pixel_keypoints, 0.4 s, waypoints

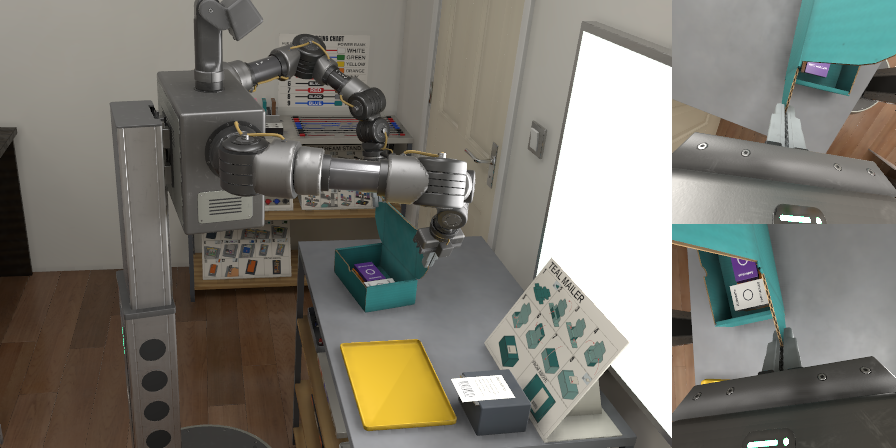R 234 95 1854, -18 63 76, 93 -14 34, 2. L 120 -62 2110, 7 98 21, -93 14 -33, 2. Base. Camera 1821, 5 -90 -43

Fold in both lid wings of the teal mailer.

R601511497589553500594553497 L537405498540467499544466498 B500500500
